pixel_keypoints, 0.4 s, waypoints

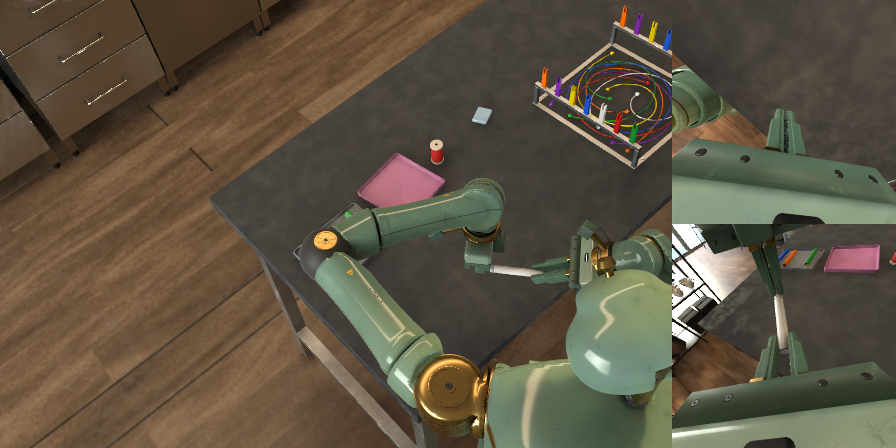R 397 96 1455, -75 20 62, 22 -82 53, 14. L 287 82 1477, 15 56 81, 22 -82 53, 3. Camera 1399, -16 -57 -81

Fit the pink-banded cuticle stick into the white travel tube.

R760556500700578503701565497 L646511499646555498646566500
